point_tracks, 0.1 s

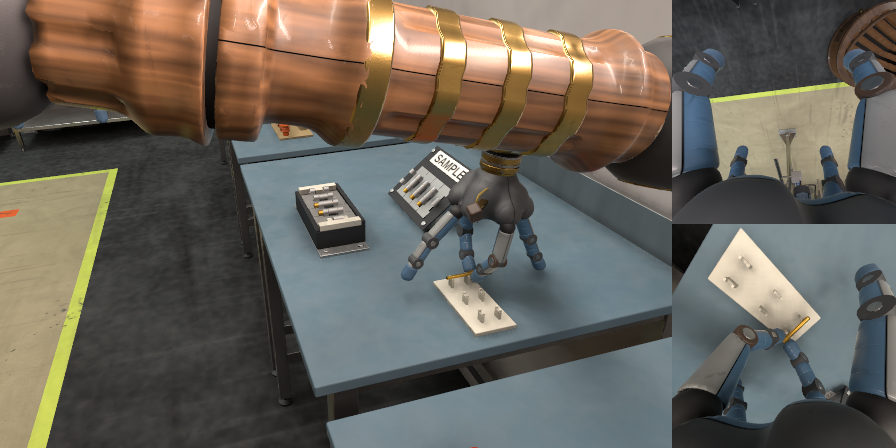R 236 77 897, -10 90 42, -27 -43 86, 4, tips 0 -12 178, 122 0 175, 0 12 178, -129 0 171. L -548 -242 1091, 4 89 46, 80 25 -55, 195, tips 0 110 179, 110 0 179, 0 -110 179, -110 0 179. Base. Camera 521, -4 -89 -46
0: (488.7, 203.9, 0.846)
1: (476.8, 272.1, 0.887)
2: (469.8, 264.8, 0.907)
3: (0.000, -0.012, 0.178)
4: (0.122, 0.000, 0.175)
5: (0.000, 0.012, 0.178)
6: (-0.129, 0.000, 0.171)
10: (54.6, 46.1, 1.037)
11: (99.5, 113.4, 1.032)
12: (44.9, 100.1, 1.150)
13: (0.000, 0.110, 0.179)
14: (0.110, 0.000, 0.179)
15: (0.000, -0.110, 0.179)
16: (-0.110, 0.000, 0.179)
base: (0.000, 0.000, 0.000)

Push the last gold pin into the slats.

0: (489.2, 201.9, 0.844)
1: (476.6, 269.7, 0.886)
2: (470.8, 263.7, 0.903)
3: (0.000, 0.001, 0.170)
4: (0.119, 0.000, 0.176)
5: (0.000, -0.007, 0.165)
6: (-0.130, 0.000, 0.170)
10: (54.6, 46.1, 1.037)
11: (99.5, 113.4, 1.033)
12: (44.9, 100.1, 1.150)
